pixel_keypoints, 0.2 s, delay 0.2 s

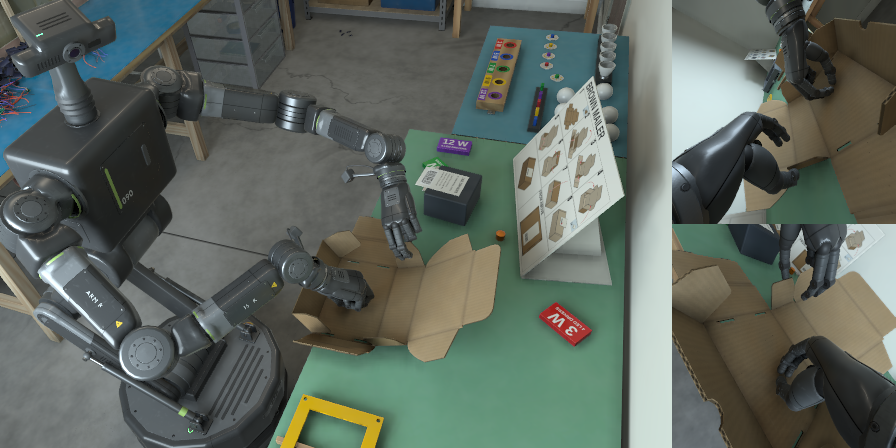R 29 177 1257, 9 70 71, 98 -21 8, 5, tips 17 42 118, 22 61 121, 6 63 121, -10 40 62, -21 39 56. L 157 49 1270, 42 80 42, 21 -54 82, 44, tips 15 -17 124, 24 -77 126, 6 -77 125, -10 -40 66, -22 -39 59. Base. Camera 1825, -9 -70 -70

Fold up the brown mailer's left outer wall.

R507570505494628503528617506t498468507i503527505m501519505r500500504l500500504 L537419517552484510549500512t500500500m500500500r500500500l500500501 B500500500
